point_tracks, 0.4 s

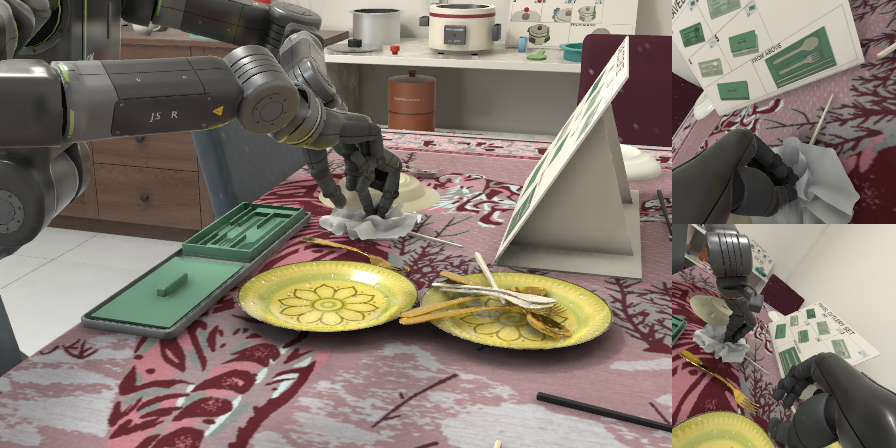R 14 -42 1092, 23 81 55, 60 -56 58, 18, tips 15 30 124, 24 63 125, 6 63 125, -10 40 66, -21 39 59. L 63 -15 1375, 1 95 32, -97 9 -22, 0, tips 15 -40 125, 24 -49 125, 3 -46 125, -10 -43 56, -22 -42 51. Base. Camera 1197, -1 -95 -32
0: (323.5, 102.2, 1.026)
1: (337.4, 197.1, 1.081)
2: (355.7, 180.4, 1.103)
3: (0.015, 0.030, 0.124)
4: (0.024, 0.063, 0.125)
5: (0.006, 0.063, 0.125)
6: (-0.010, 0.040, 0.066)
7: (-0.021, 0.039, 0.059)
10: (375.8, 136.6, 1.337)
11: (369.5, 213.6, 1.373)
12: (382.0, 212.5, 1.377)
13: (0.015, -0.040, 0.125)
14: (0.024, -0.049, 0.125)
15: (0.003, -0.046, 0.125)
16: (-0.010, -0.043, 0.056)
17: (-0.022, -0.042, 0.051)
base: (0.000, 0.000, 0.000)

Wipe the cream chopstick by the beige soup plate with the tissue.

0: (323.4, 102.2, 1.026)
1: (337.1, 197.3, 1.081)
2: (355.7, 180.4, 1.103)
6: (-0.010, 0.040, 0.065)
7: (-0.022, 0.039, 0.058)
10: (377.3, 138.1, 1.336)
11: (370.5, 215.0, 1.372)
12: (383.1, 214.0, 1.376)
13: (0.017, -0.060, 0.117)
14: (0.021, -0.041, 0.122)
15: (0.005, -0.039, 0.121)
16: (-0.010, -0.042, 0.056)
17: (-0.021, -0.042, 0.050)
